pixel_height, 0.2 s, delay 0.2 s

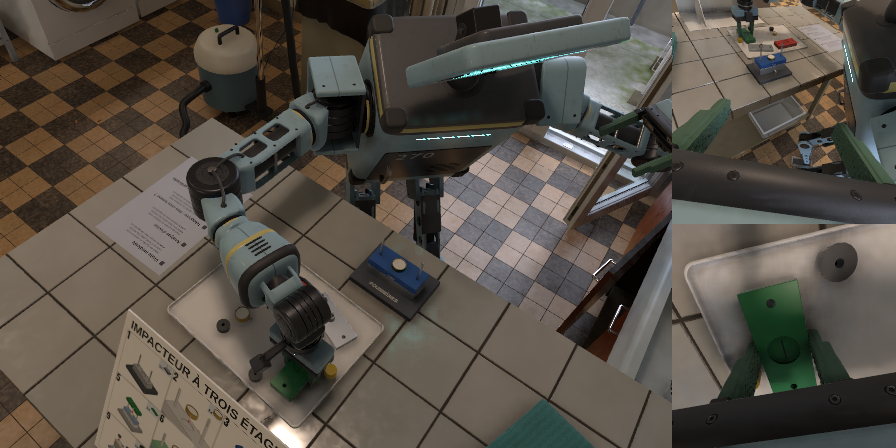R -6 931 391, 0 100 0, -78 1 62, 50. L 608 664 743, -87 45 -19, -20 3 98, 110. Base. Camera 950, 5 78 62, 100 -6 0

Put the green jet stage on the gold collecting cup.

R306350072500474500488 L621149286 B500500500
